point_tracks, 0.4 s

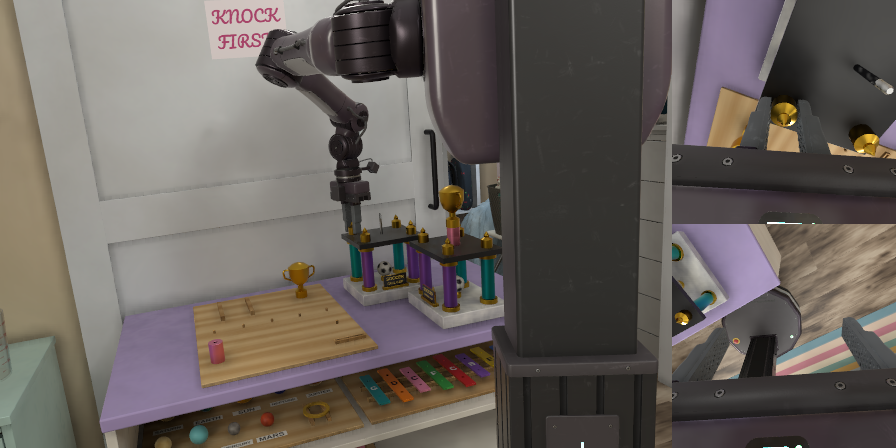R 504 -150 1087, 9 97 20, 99 -7 -14, 110. L 43 10 1348, 9 97 20, 57 12 -82, 24. Base. Camera 459, -9 -97 -21
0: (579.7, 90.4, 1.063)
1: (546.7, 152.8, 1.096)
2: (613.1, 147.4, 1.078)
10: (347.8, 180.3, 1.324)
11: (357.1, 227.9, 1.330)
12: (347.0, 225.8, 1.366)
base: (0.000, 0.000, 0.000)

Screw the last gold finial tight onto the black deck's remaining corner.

0: (579.7, 90.3, 1.063)
1: (546.7, 152.7, 1.096)
2: (613.1, 147.3, 1.078)
10: (347.5, 179.8, 1.324)
11: (352.2, 228.7, 1.320)
12: (351.2, 224.1, 1.376)
